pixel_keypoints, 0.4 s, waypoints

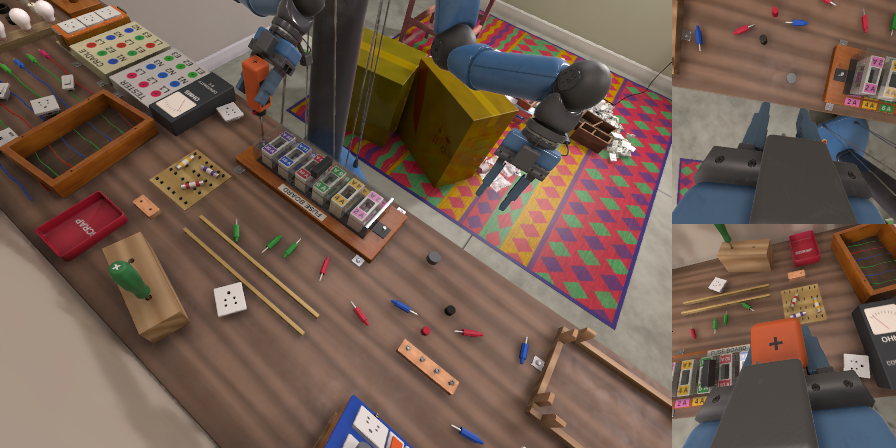R -181 -284 729, -55 82 18, -77 -58 26, 46. L 309 -54 664, -36 74 56, -78 -58 26, 40. Base. Camera 1529, 11 -52 -85

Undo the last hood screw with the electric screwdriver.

R444195443423286447403267444 L655363513606430515631454516 B500500500
